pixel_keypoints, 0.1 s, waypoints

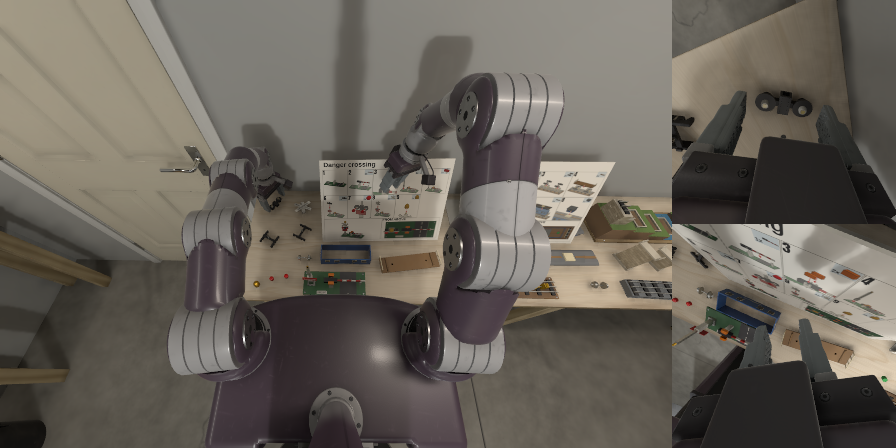R 157 -114 755, -24 48 84, 84 -34 43, 33. L -239 -91 1008, 3 52 86, 52 -74 43, 79. Base. Head 0 60. Camera 862, 0 -49 -87

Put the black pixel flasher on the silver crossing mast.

R573397500546444500559436500 L431435507446452506430478507 B501500500 E501499
